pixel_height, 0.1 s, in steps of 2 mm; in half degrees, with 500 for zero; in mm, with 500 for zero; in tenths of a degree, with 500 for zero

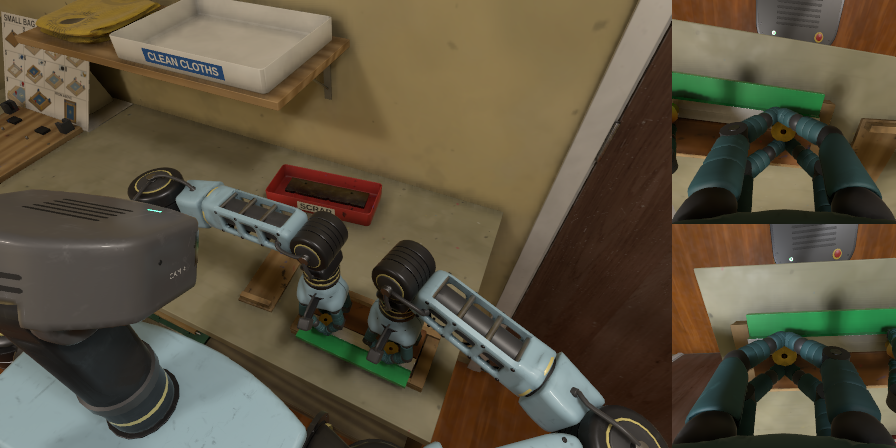R 81 674 341, 0 100 0, -88 0 48, 0, tips 19 -2 130, 19 5 130, -19 4 130, -19 -2 130. L -36 674 401, 0 100 0, -94 0 33, 0, tips 19 -1 129, 19 -9 134, -19 -4 129, -19 6 132. Base. Camera 1538, -2 72 69, 100 2 0

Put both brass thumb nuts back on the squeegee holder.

R390347432500487500500t499496499i500500498m500501499r500498498 L324318432500487500500t500506501i500507494m500500499r500497496 B500500500
